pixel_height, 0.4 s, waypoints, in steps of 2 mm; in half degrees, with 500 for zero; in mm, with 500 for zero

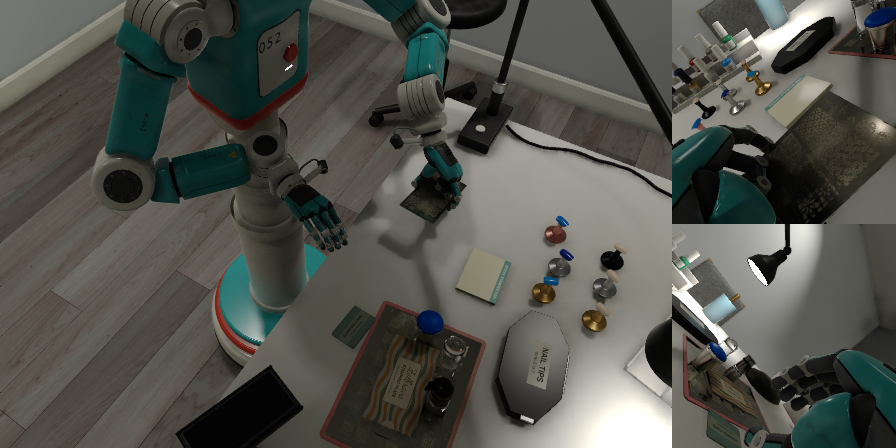R -2 639 462, 43 72 -55, 42 -69 -59, 27, tips 10 13 82, 14 50 83, 3 49 82, -8 50 81, -18 51 72. L 156 676 566, -22 92 -31, -79 1 61, 31, tips 11 -3 76, 10 -58 76, 4 -29 43, -6 -27 39, -14 -27 35. Camera 1469, 0 79 61, 100 0 0

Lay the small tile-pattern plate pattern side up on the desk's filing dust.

R332256402545520528501t500500500r500500500l500499500 L436209384500498500498t501499500i500502500m500500500r500500500l500500500
